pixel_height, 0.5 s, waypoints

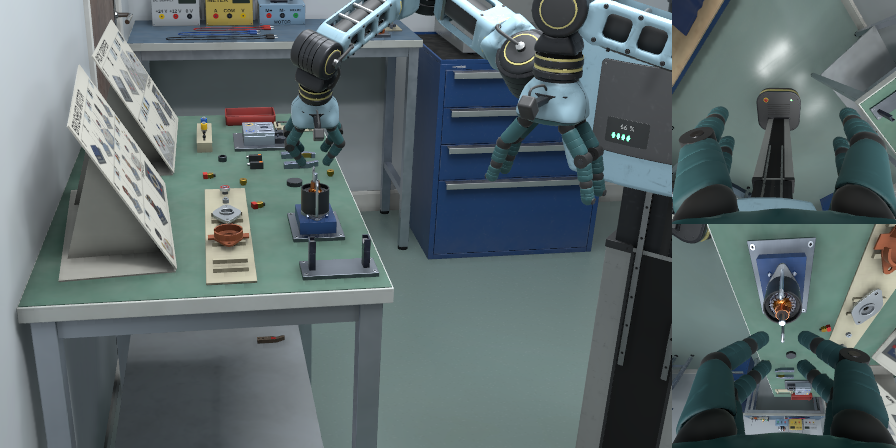R -33 511 1515, -3 92 40, -99 2 -11, 29, tips 18 -23 132, 19 22 131, -19 23 131, -19 -23 131. L 278 384 1049, 0 100 0, -80 0 60, 112, tips 19 66 131, 19 -66 131, -19 -66 131, -19 66 131. Base. Camera 657, 1 40 92, 100 -2 0

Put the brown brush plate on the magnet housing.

R256169133468497497527t500487500i500513500m500514500r500486500 L544178272 B500500500
